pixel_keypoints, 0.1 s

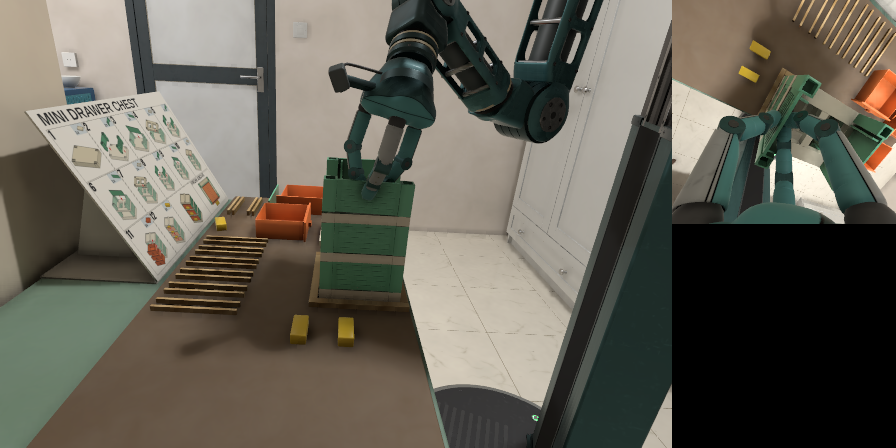R 44 -50 527, -29 88 37, 2 -38 93, 1, tips 0 -12 152, 6 3 152, -6 3 152. Base. Camera 345, 5 -93 -38

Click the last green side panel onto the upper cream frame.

R563308500532449484532436515t500521489i475486480m525486480 B500500500
